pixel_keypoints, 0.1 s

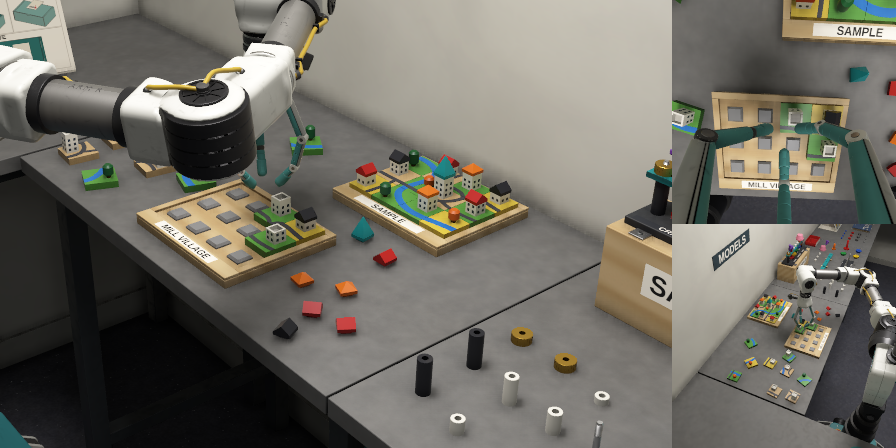R -110 -73 1677, -2 88 47, 21 47 -86, 34, tips 0 -24 199, 20 12 200, -20 12 200. Base. Camera 833, 1 -88 -48

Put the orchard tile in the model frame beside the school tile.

R419288534417383534424405533t500500500i500500500m501500500 B500500500
